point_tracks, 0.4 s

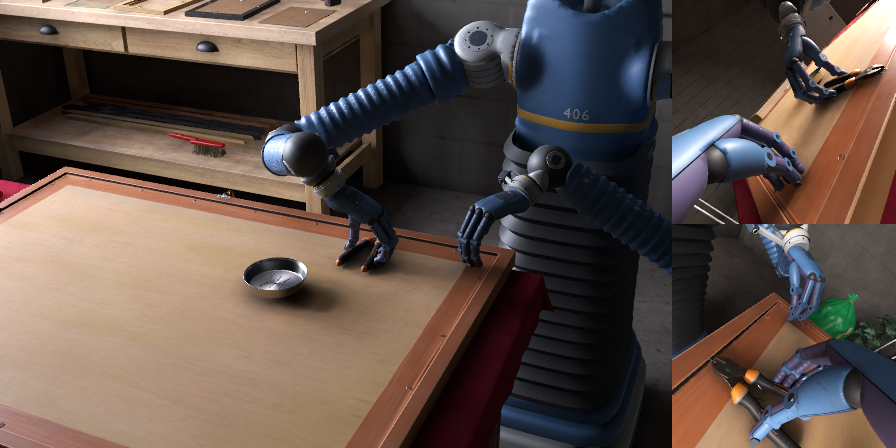R 59 49 1735, 10 80 59, 89 19 -41, 56, tips 15 3 144, 23 72 142, 6 76 142, -11 78 137. L 265 66 1691, -32 92 21, 77 12 63, 0, tips 14 -41 143, 25 -47 143, 5 -48 143, -10 -46 137. Camera 894, -4 -89 -46
0: (359.6, 198.3, 1.665)
1: (347.5, 244.0, 1.750)
2: (381.9, 251.5, 1.719)
3: (0.015, 0.003, 0.144)
4: (0.023, 0.072, 0.142)
5: (0.006, 0.076, 0.142)
6: (-0.011, 0.078, 0.137)
10: (493.7, 199.6, 1.665)
11: (474.9, 257.5, 1.697)
12: (468.0, 256.5, 1.685)
13: (0.014, -0.041, 0.143)
14: (0.025, -0.047, 0.143)
15: (0.005, -0.048, 0.143)
16: (-0.010, -0.046, 0.137)

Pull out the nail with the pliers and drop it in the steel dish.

0: (358.6, 199.7, 1.661)
1: (350.0, 246.3, 1.744)
2: (377.8, 252.2, 1.719)
3: (0.016, 0.038, 0.146)
4: (0.021, 0.052, 0.136)
5: (0.006, 0.065, 0.139)
6: (-0.010, 0.073, 0.136)
10: (492.6, 203.9, 1.668)
11: (474.0, 261.6, 1.700)
12: (467.1, 260.7, 1.687)
13: (0.014, -0.035, 0.143)
14: (0.024, -0.046, 0.142)
15: (0.005, -0.047, 0.142)
